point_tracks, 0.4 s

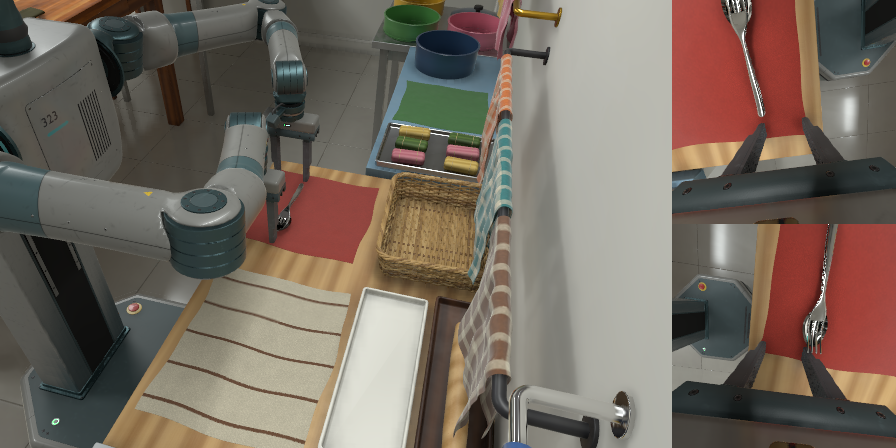R -175 19 1146, -3 75 67, 97 19 -17, 64. L -111 -129 1314, -3 75 66, -97 -19 16, 64. Base. Camera 1616, 3 -74 -67
0: (251.7, 188.7, 1.066)
1: (238.0, 228.0, 1.153)
2: (273.9, 235.2, 1.139)
10: (289.8, 130.9, 1.235)
11: (275.3, 169.2, 1.321)
12: (306.9, 174.9, 1.307)
base: (0.000, 0.000, 0.000)

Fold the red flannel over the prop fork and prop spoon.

0: (253.6, 190.0, 1.068)
1: (242.2, 229.7, 1.153)
2: (273.2, 236.0, 1.141)
10: (291.3, 131.8, 1.236)
11: (279.0, 170.4, 1.321)
12: (305.7, 175.2, 1.309)
